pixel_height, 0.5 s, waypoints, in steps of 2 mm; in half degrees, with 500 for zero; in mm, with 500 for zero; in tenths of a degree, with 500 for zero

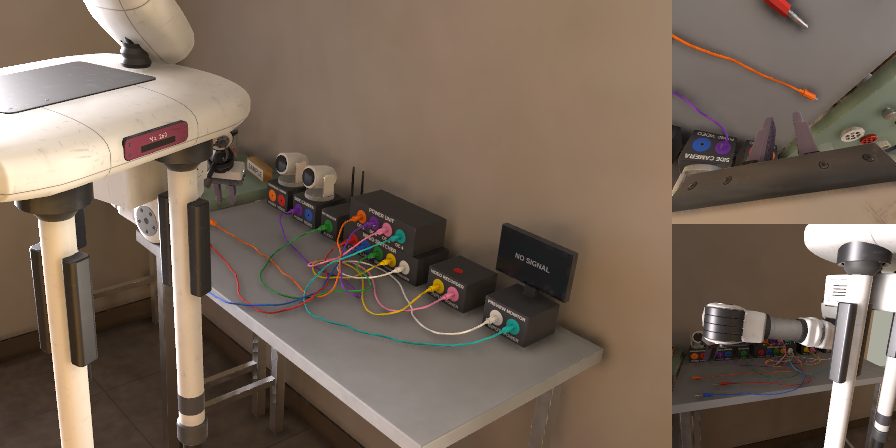R -253 783 1950, 5 92 38, -99 0 14, 25. Base. Camera 1729, 2 40 92, 100 -6 0

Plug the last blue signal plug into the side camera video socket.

R175219459498429499500 B500500500
